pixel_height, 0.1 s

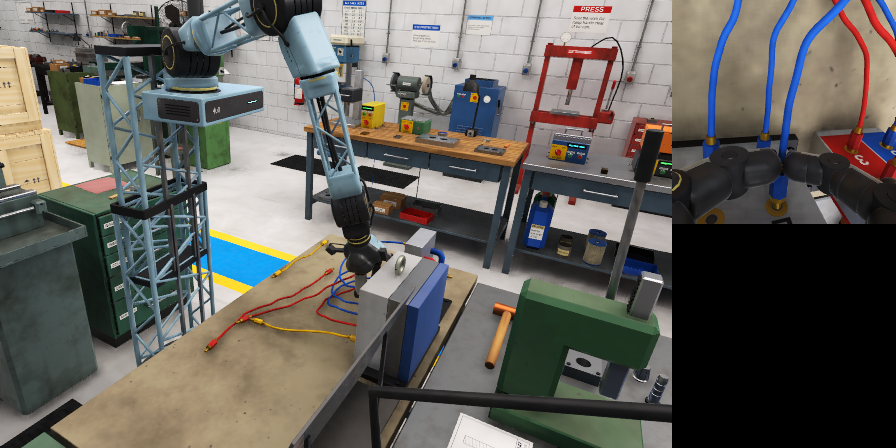R 134 641 1045, 29 93 23, 37 -33 87, 0, tips 0 -14 159, 30 106 172, 0 9 161, -30 94 177. Base. Camera 746, 2 40 92, 100 -5 0

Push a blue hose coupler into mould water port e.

R373286110500500500500t500510494i500502499m500485491r500499500 B500500500
